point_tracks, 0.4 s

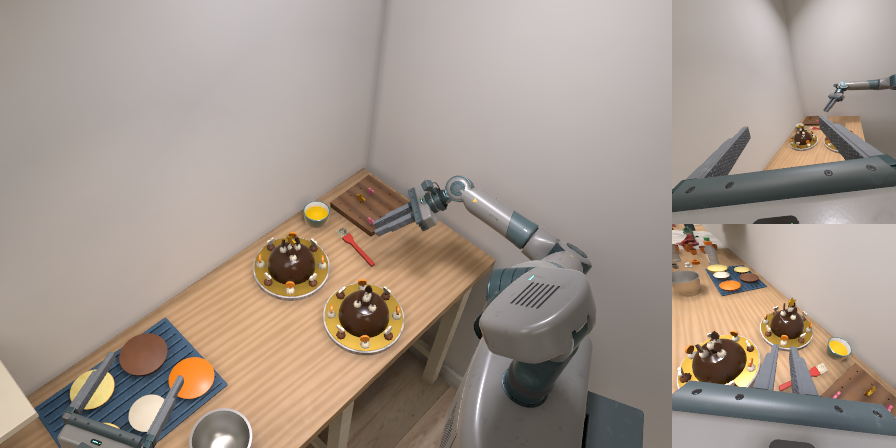R 126 11 1682, -84 41 35, -9 -74 66, 20. L -358 276 1074, 27 -66 70, 95 29 -9, 128. Base. Camera 2342, 5 -66 -75
0: (414.6, 209.3, 1.640)
1: (379.1, 231.9, 1.669)
2: (377.1, 221.6, 1.696)
10: (107.6, 430.2, 0.991)
11: (179.5, 383.8, 1.068)
12: (106.3, 358.9, 1.081)
base: (0.000, 0.000, 0.000)

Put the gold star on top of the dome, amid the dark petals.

0: (407.5, 199.7, 1.700)
1: (372.1, 213.7, 1.755)
2: (375.0, 204.5, 1.781)
10: (107.5, 430.3, 0.991)
11: (179.4, 383.9, 1.068)
12: (106.2, 358.9, 1.081)
